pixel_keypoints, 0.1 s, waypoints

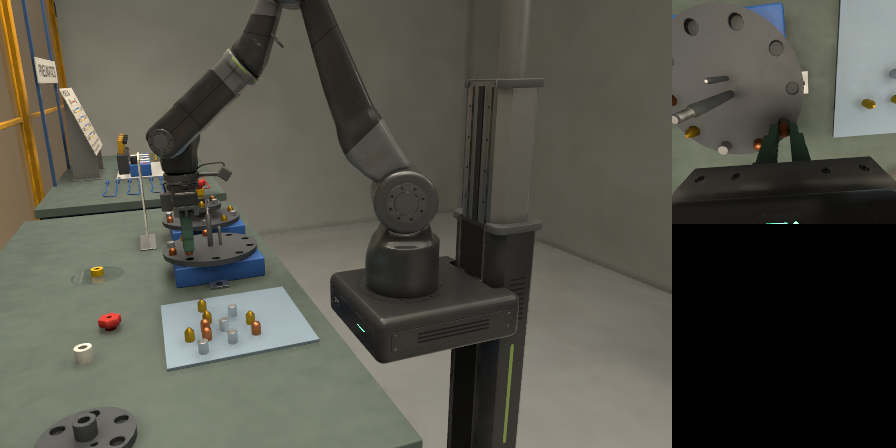R -307 42 1069, 2 96 27, 34 25 -91, 14. Base. Camera 417, -2 -96 -27

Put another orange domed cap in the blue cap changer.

R347449501352530499353536504 B500500500
